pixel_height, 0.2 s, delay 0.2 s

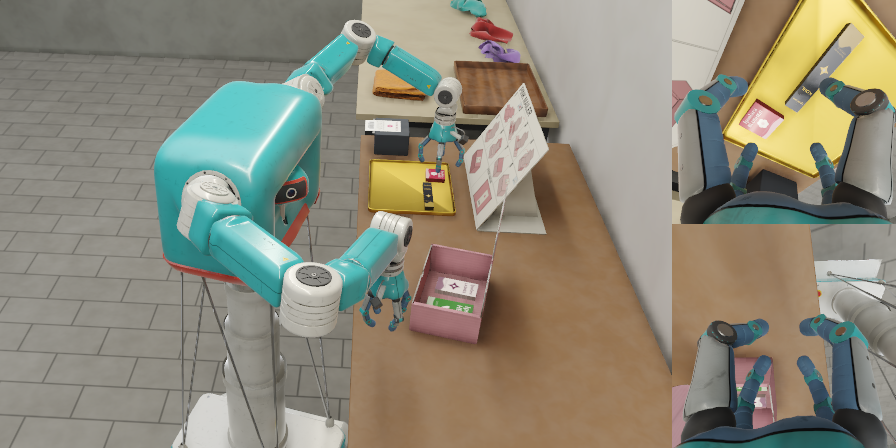R 124 1024 1165, 1 100 -1, -46 1 89, 44, tips 0 -29 124, 29 0 123, 0 29 123, -29 0 124. L 328 1071 1908, 0 100 -2, -22 -2 -98, 88, tips 0 51 123, 51 0 123, 0 -51 123, -51 0 123. Base. Camera 1174, 1 56 83, 100 -2 0

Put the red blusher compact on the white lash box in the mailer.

R384316150i501500500m500501500r500500500 L437154080500486500499t500500500i500500500m500500500r500500500 B500500500
